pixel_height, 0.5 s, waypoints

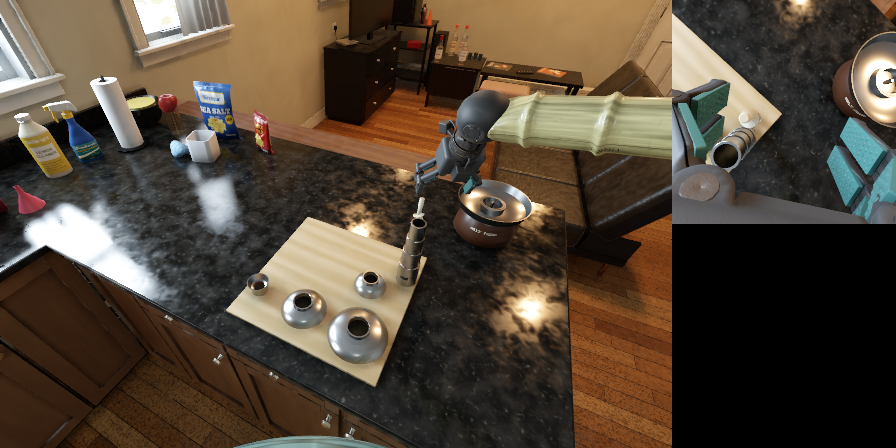R 251 443 630, 0 90 43, 100 0 0, 101. Base. Head 18 42. Camera 741, 0 67 74, 100 0 0

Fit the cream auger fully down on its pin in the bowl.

R424188289499499500500 B500500500
